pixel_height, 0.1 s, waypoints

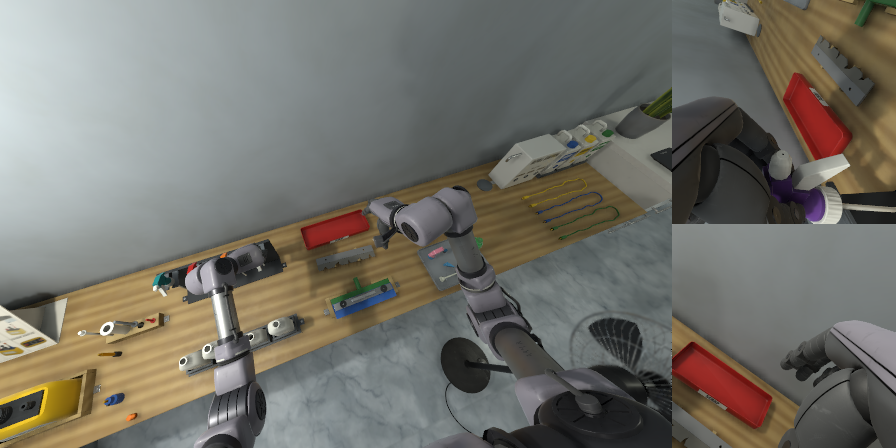R 114 565 299, 0 100 0, -35 0 94, 96, tips 15 -12 123, 26 105 124, 5 106 125, -16 106 122, -40 102 103. L -289 769 287, -20 83 52, -94 0 -35, 10, tips 14 -32 124, 21 -57 126, 5 -58 125, -11 -40 63, -27 -37 57. Base. Camera 1040, 0 88 48, 100 0 0

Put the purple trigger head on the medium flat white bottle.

R375227475 L244272295500472500490t506462481i498521490m500518491r500500497l500500498 B500500500
